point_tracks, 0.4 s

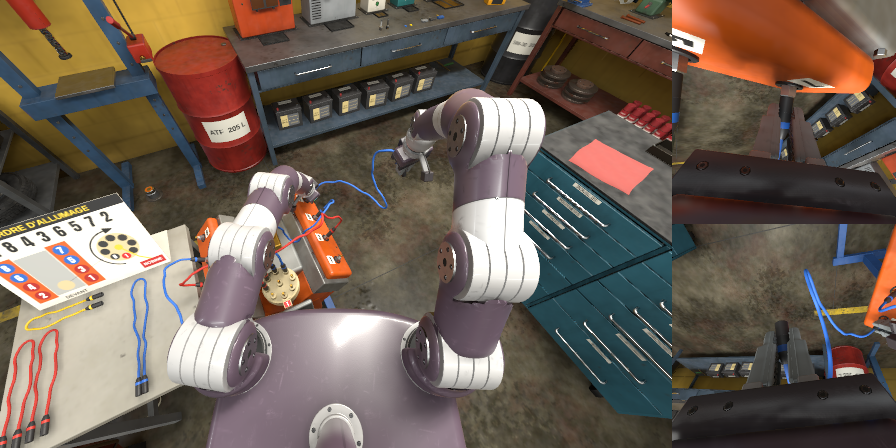R 210 -174 789, 1 22 98, -90 44 -9, 15. L -106 -125 1050, 3 3 100, -69 -72 4, 15. Base. Head 0 57. Camera 1744, 0 -54 -84
0: (413.2, 147.7, 0.672)
1: (406.9, 165.1, 0.790)
2: (397.2, 169.7, 0.787)
10: (305.2, 188.1, 0.930)
11: (306.7, 190.0, 1.051)
12: (312.4, 196.0, 1.049)
base: (0.000, 0.000, 0.000)
head: (0.001, 0.999)

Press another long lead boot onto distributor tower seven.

0: (413.5, 147.8, 0.672)
1: (405.1, 166.1, 0.790)
2: (399.5, 168.8, 0.788)
10: (305.5, 188.0, 0.929)
11: (305.5, 188.2, 1.049)
12: (314.1, 197.1, 1.048)
